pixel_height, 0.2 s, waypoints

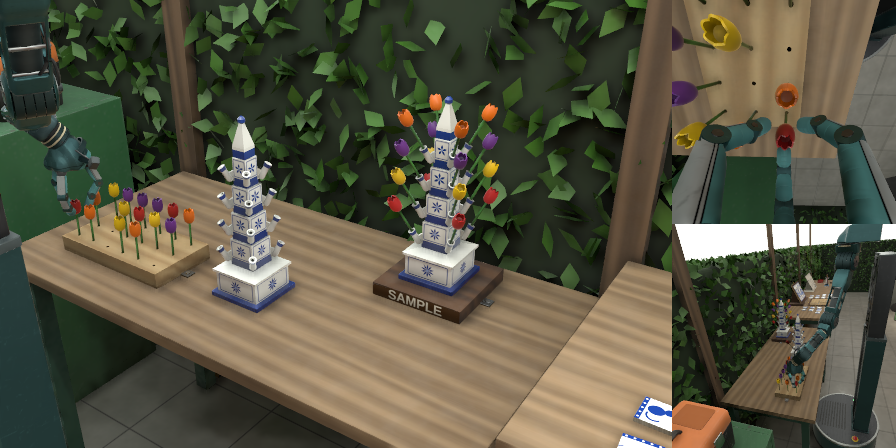R -598 723 1548, 0 100 0, -90 0 -44, 36, tips 0 -26 152, 23 13 152, -23 13 153. Base. Camera 836, -1 45 89, 100 1 0

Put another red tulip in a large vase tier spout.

R075203113500500500494t500505500i496498500m505497500 B500500500
